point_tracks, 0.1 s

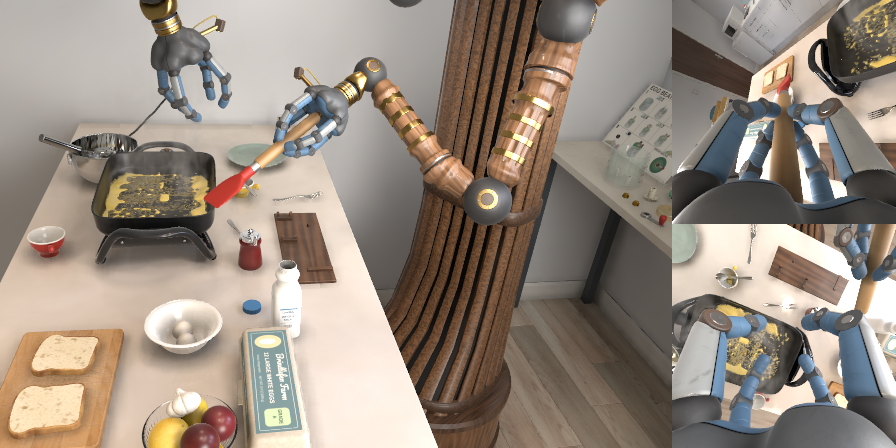R -306 -277 1406, 26 75 61, -18 65 -74, 74, tips 0 -47 179, 47 0 179, 0 47 179, -46 0 179. L -114 -184 1381, -70 63 -34, -64 -35 68, 20, tips 0 21 178, 20 1 179, 0 -19 178, -19 0 178. Base. Camera 844, 8 -87 -49
0: (180.5, 55.0, 1.333)
1: (208.7, 92.8, 1.441)
2: (194.8, 113.5, 1.372)
3: (0.000, -0.047, 0.179)
4: (0.047, 0.000, 0.179)
5: (0.000, 0.047, 0.179)
6: (-0.046, 0.000, 0.179)
10: (321.9, 111.5, 1.422)
11: (279.2, 139.3, 1.395)
12: (289.7, 143.9, 1.367)
13: (0.000, 0.021, 0.178)
14: (0.020, 0.001, 0.179)
15: (0.000, -0.019, 0.178)
16: (-0.019, 0.000, 0.178)
base: (0.000, 0.000, 0.000)

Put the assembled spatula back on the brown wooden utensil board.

0: (190.0, 64.8, 1.273)
1: (217.1, 101.2, 1.385)
2: (206.5, 125.0, 1.318)
3: (0.000, -0.047, 0.180)
6: (-0.047, 0.000, 0.179)
10: (322.0, 111.5, 1.422)
11: (281.2, 140.1, 1.390)
12: (287.8, 142.9, 1.372)
13: (-0.002, 0.002, 0.167)
14: (-0.009, 0.000, 0.160)
15: (0.000, 0.007, 0.162)
16: (0.008, 0.000, 0.161)
